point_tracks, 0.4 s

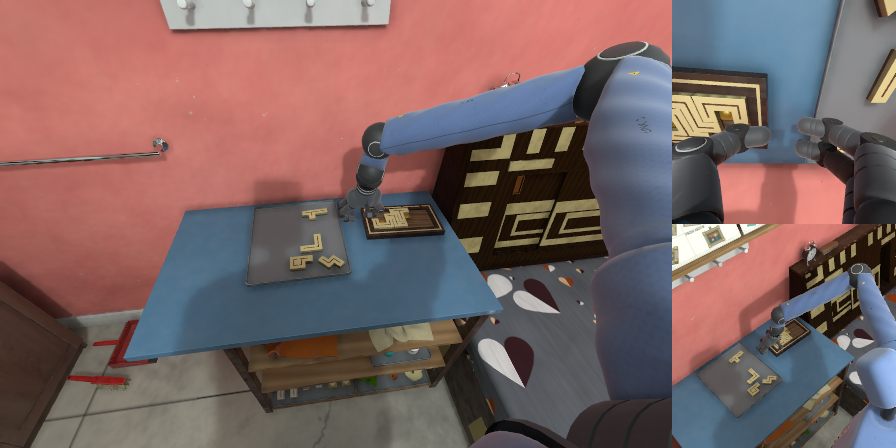R 82 -28 990, -6 45 89, -99 5 -9, 29, tips 0 -27 159, 15 25 161, -15 25 160. Base. Camera 732, 0 -73 -68
0: (362.4, 197.5, 0.883)
1: (364.3, 214.9, 0.992)
2: (350.9, 215.5, 0.987)
3: (0.000, -0.027, 0.159)
4: (0.015, 0.025, 0.161)
5: (-0.015, 0.025, 0.160)
base: (0.000, 0.000, 0.000)

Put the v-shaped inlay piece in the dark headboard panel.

0: (340.9, 209.6, 0.863)
1: (342.2, 222.1, 0.979)
2: (328.6, 222.6, 0.971)
4: (0.015, 0.026, 0.160)
5: (-0.015, 0.026, 0.160)
